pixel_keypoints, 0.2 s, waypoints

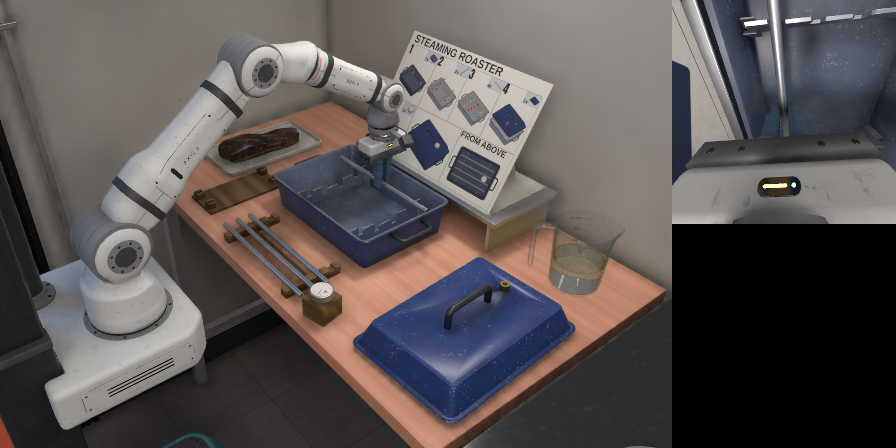R 109 -103 1618, 1 82 57, -80 35 -49, 11. Base. Camera 1781, -2 -82 -57

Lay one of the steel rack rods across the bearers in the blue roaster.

R546375505547439503541443506
